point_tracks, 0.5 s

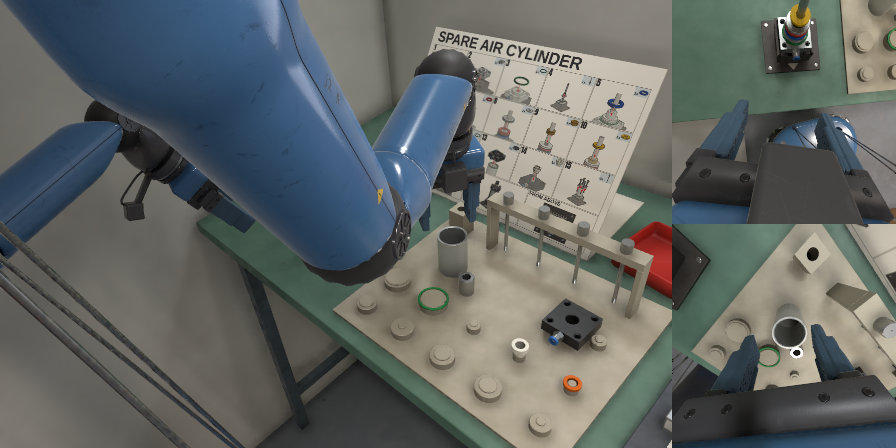R 170 -13 814, 14 75 64, 98 -19 1, 61. L -160 -26 847, 58 48 66, 44 50 -74, 80. Base. Camera 1431, -15 -77 -61
0: (445.3, 148.1, 0.737)
1: (420.1, 219.4, 0.814)
2: (471.8, 209.2, 0.814)
10: (175.7, 165.7, 0.767)
11: (244.2, 222.6, 0.810)
12: (225.2, 192.5, 0.884)
base: (0.000, 0.000, 0.000)

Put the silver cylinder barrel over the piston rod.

0: (448.4, 156.5, 0.746)
1: (424.6, 227.8, 0.820)
2: (476.2, 217.6, 0.819)
10: (175.6, 165.7, 0.767)
11: (244.0, 222.6, 0.810)
12: (225.1, 192.6, 0.884)
